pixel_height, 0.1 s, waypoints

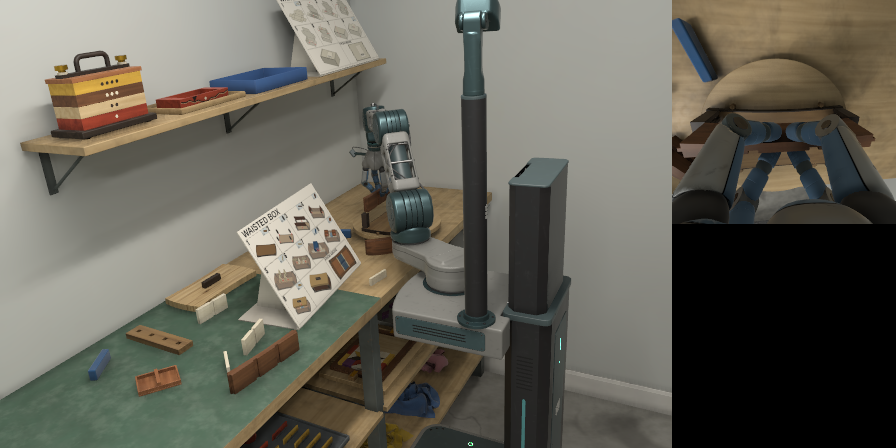R 98 676 2106, 3 99 11, 97 -6 24, 17, tips 0 -17 155, 17 0 156, 0 19 156, -18 0 156. Base. Camera 817, -3 35 94, 100 9 0

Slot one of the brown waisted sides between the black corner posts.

R380191134501500500485t499524485i460501468m498458466r542501467 B500500500
